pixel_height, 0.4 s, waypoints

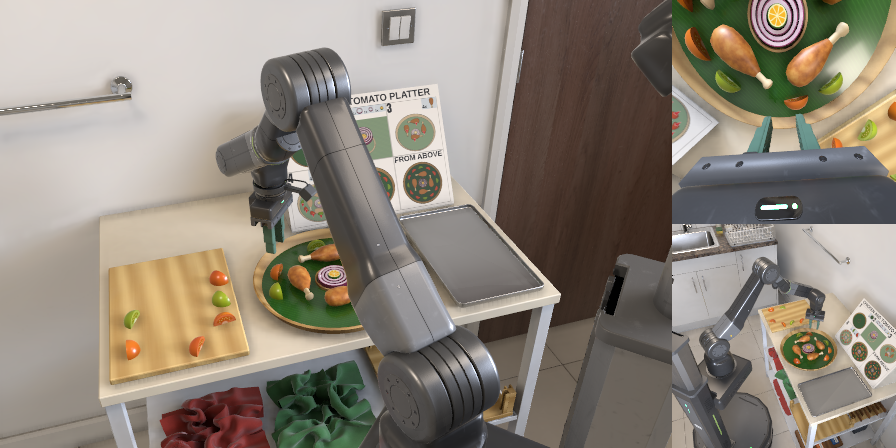R -140 795 1118, 1 100 0, -33 1 -94, 33. Base. Camera 866, -1 56 83, 100 1 0

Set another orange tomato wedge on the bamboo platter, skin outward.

R213263063500516501500 B500500500
